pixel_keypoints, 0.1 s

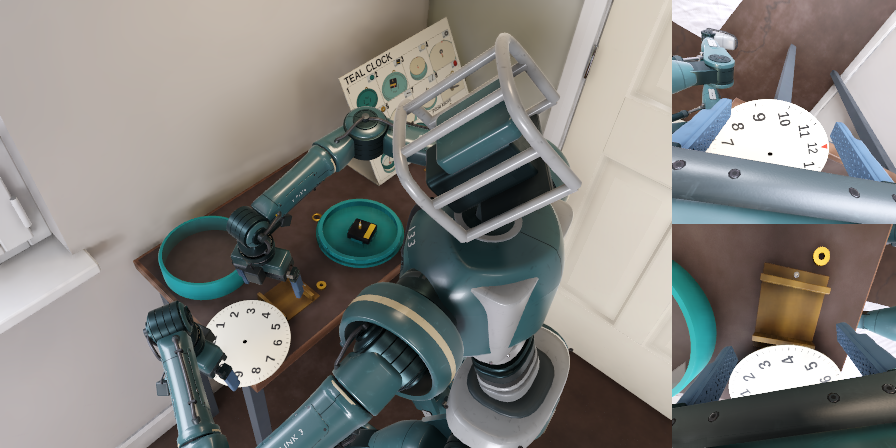R -132 126 1264, 13 58 80, 93 21 -31, 110. L -244 282 1163, 14 57 81, -86 -33 38, 110. Base. Camera 1093, -1 -68 -74

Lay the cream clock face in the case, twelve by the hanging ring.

R415554494404583498456615492 B500500500
